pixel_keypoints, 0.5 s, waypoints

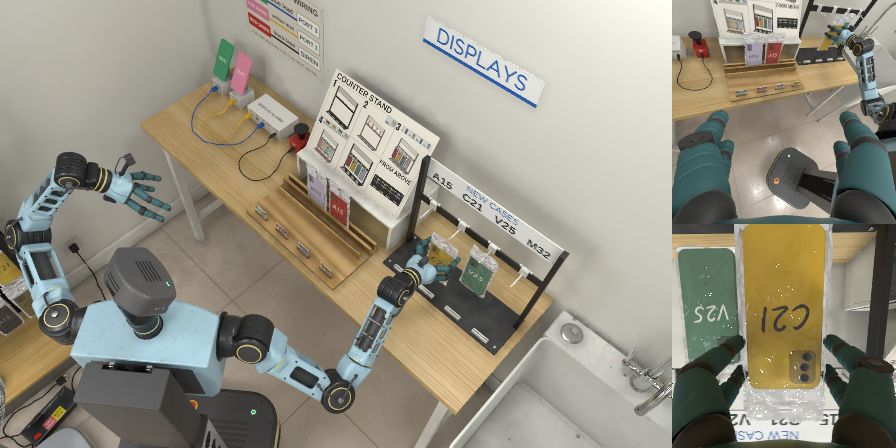R 303 87 1603, 68 -42 60, -71 -59 40, 80, tips 19 -48 131, 19 49 131, -19 48 131, -19 -48 131. L -463 -68 1446, 72 26 65, 40 61 -69, 112, tips 19 66 131, 19 -66 131, -19 -66 131, -19 66 131. Base. Camera 1587, 1 -56 -83

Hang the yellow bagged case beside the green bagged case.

R586565511621550512598523508t500512500i500480500m500481500r500517500 L277439500 B500500500
